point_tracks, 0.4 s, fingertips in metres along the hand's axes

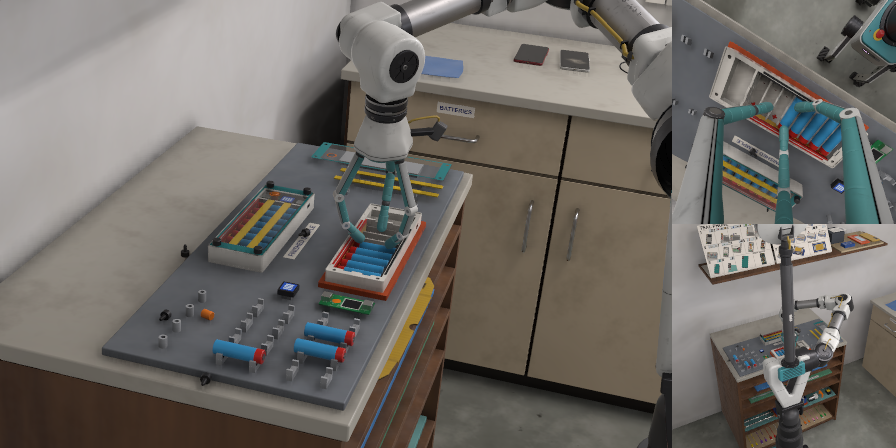R 62 15 1626, -4 84 55, -29 51 -81, 38, tips 0 -26 200, 21 13 199, -22 13 199. Base. Camera 757, 7 -90 -43
0: (381.0, 164.3, 1.561)
1: (381.3, 223.4, 1.649)
2: (371.2, 243.4, 1.603)
3 thumb: (0.000, -0.026, 0.200)
4 index: (0.021, 0.013, 0.199)
5 middle: (-0.022, 0.013, 0.199)
base: (0.000, 0.000, 0.000)

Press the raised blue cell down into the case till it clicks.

0: (381.0, 157.9, 1.551)
1: (381.5, 217.3, 1.641)
2: (371.3, 237.6, 1.594)
4 index: (0.023, 0.013, 0.201)
